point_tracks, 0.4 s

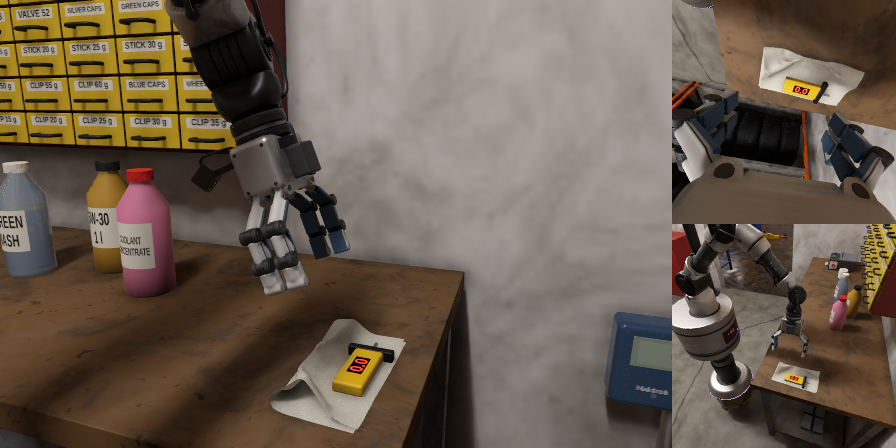R -26 54 578, 34 93 11, 34 -23 91, 120. Camera 345, 0 -97 -24
0: (275.5, 171.2, 0.564)
1: (285.8, 291.2, 0.514)
2: (333.3, 252.4, 0.641)

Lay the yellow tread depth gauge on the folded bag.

done
